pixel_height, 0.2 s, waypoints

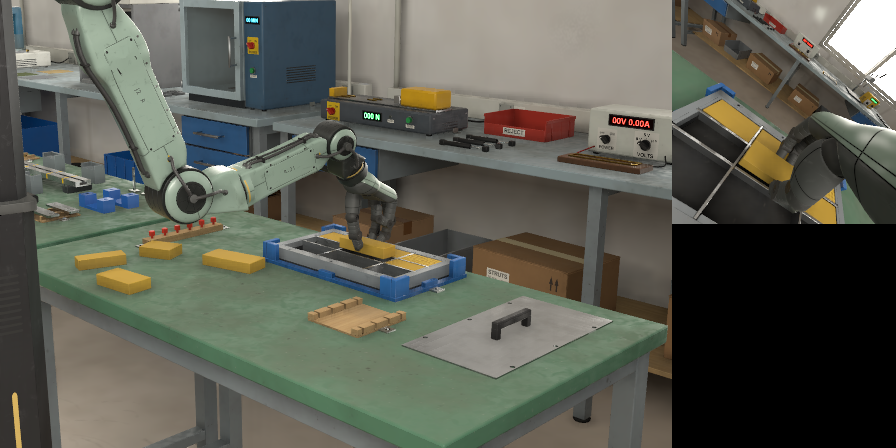R 69 557 1981, -1 100 1, 71 0 71, 33, tips 19 30 148, 30 82 150, 8 82 149, -13 52 67. Base. Camera 624, 0 26 97, 100 0 0

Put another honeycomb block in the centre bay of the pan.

R366239066501499501485t501515497i499492498m500494498r500500500
